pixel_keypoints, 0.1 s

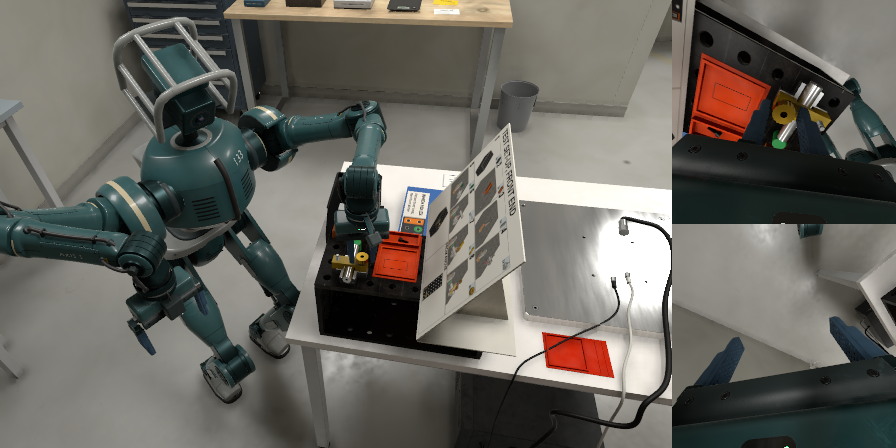R -308 201 913, 4 73 68, 68 -52 52, 110. L 58 72 1044, 4 73 68, -100 5 1, 35. Base. Camera 1022, -4 -73 -68

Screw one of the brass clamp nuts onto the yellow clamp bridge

R323594500 L524487500515553491535540509 B500500500
